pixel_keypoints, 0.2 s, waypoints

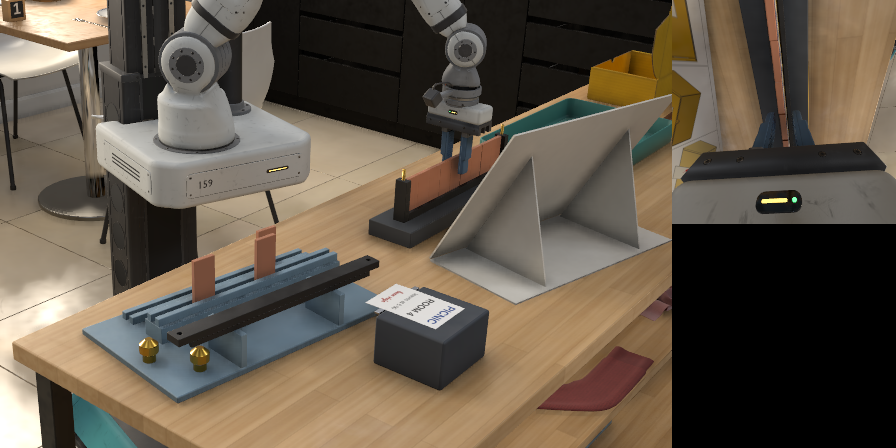R 220 -110 1874, -4 92 39, -79 -27 55, 24. Base. Camera 732, 4 -92 -40

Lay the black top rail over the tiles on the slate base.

R623317500627415500607406500 B500500500
